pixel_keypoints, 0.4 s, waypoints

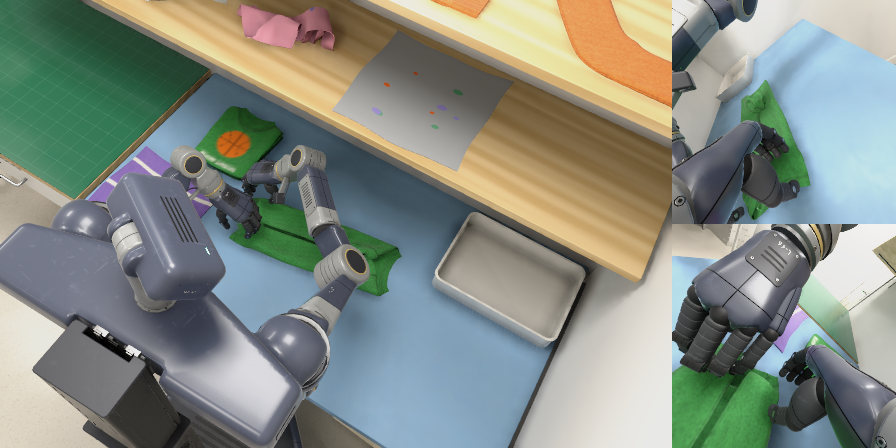R -198 -74 1639, -10 50 86, -92 -37 10, 43, tips 15 18 124, 21 75 125, 4 76 125, -13 77 122, -28 78 109. L -251 13 1574, -6 52 85, -93 -34 14, 42, tips 15 -18 124, 21 -76 125, 3 -76 125, -13 -76 122, -28 -78 109. Base. Camera 2224, 6 -51 -86

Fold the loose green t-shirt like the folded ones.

R426428516434471515416460514t500500500i500500500m500501500r500500500 L400481519392511519416525518t500500500i500500500m500501500r500501500l500500499 B500500500
